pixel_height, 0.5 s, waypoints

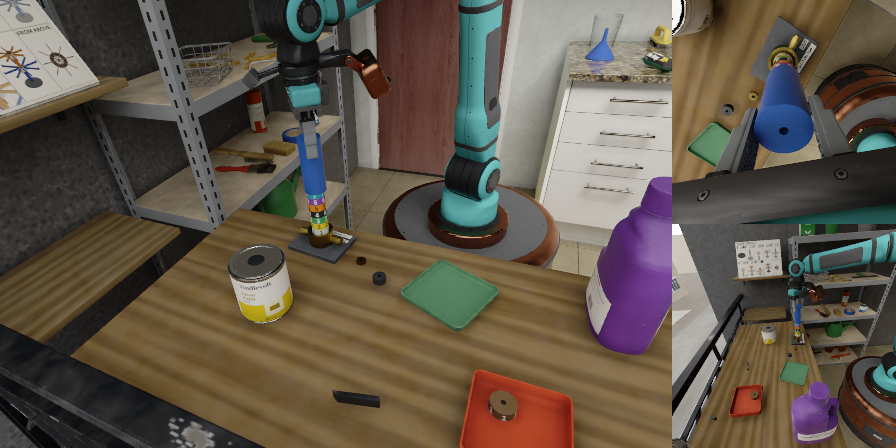R -77 307 710, 0 100 1, -22 0 98, 44. Camera 542, -5 57 82, 100 9 0

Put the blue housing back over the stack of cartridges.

R312171180500500500493
